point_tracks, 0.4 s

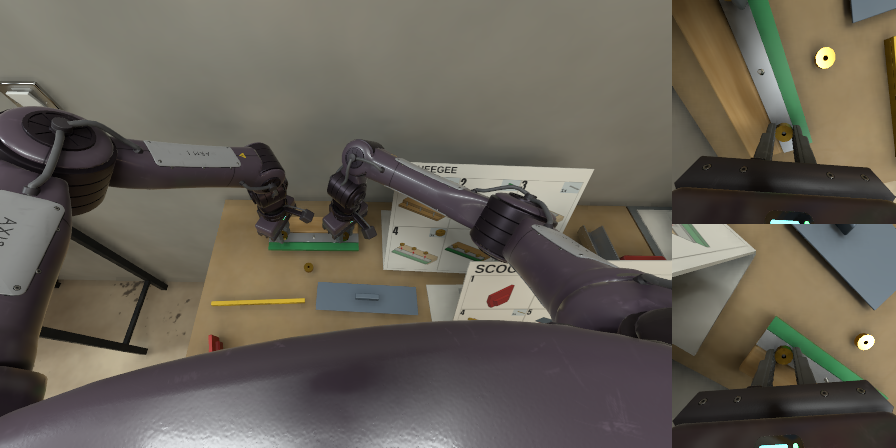R 23 30 791, 0 50 87, -76 57 -33, 25. L -146 29 792, 0 50 87, -42 78 -45, 23. Base. Head -8 60. Camera 1584, 0 -50 -87
0: (344.6, 210.5, 0.687)
1: (349.2, 229.1, 0.799)
2: (337.1, 238.5, 0.784)
10: (273.8, 210.0, 0.688)
11: (278.0, 239.9, 0.782)
12: (285.9, 227.3, 0.801)
base: (0.000, 0.000, 0.000)
head: (-0.142, 1.048)

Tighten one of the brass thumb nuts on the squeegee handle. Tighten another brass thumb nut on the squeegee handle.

0: (344.5, 210.3, 0.687)
1: (351.3, 227.5, 0.801)
2: (334.8, 240.0, 0.782)
10: (273.9, 209.9, 0.688)
11: (276.9, 241.4, 0.779)
12: (287.0, 225.7, 0.804)
head: (-0.144, 1.047)
